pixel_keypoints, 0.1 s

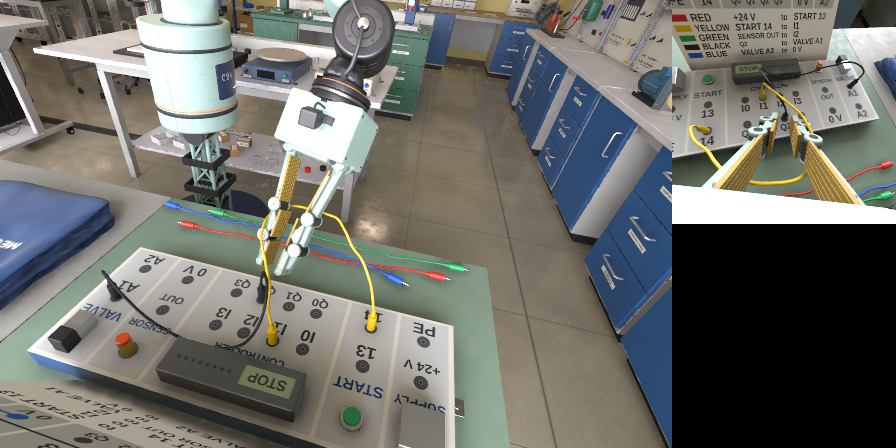R -89 48 537, -38 92 12, -84 -39 38, 24. Camera 1279, 8 -79 -61

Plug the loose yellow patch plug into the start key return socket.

R476395457460516483436498473
